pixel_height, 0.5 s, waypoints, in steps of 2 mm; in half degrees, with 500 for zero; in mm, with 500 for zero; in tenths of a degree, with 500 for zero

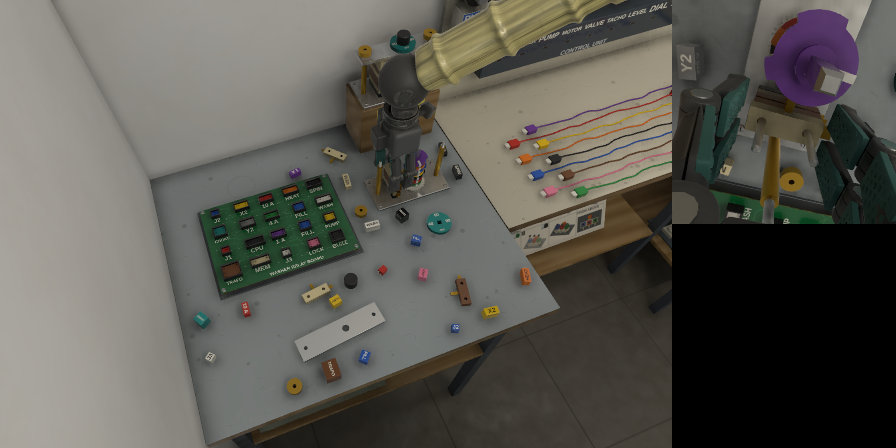R 105 790 636, 0 100 0, 35 0 -94, 60. Base. Camera 1679, -1 84 54, 100 2 0

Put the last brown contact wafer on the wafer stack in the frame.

R398155474500502500519 B500500500
